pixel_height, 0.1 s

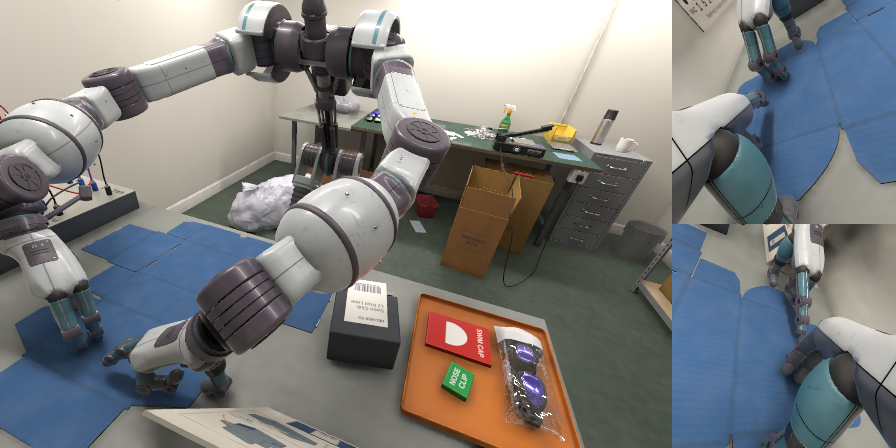R -415 469 382, 0 100 -1, 71 -1 -70, 81, tips 21 6 152, 30 107 155, 6 107 154. L -198 489 279, -2 100 0, 100 2 -4, 77, tips 22 -18 135, 37 -177 120, 9 -54 93. Base. Camera 491, 5 51 86, 100 -9 0

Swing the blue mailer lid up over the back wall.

R083321012500500500497t501503501i500499500m500500500 L173380017500500500486t503492499i500500500m500500500 B500500500
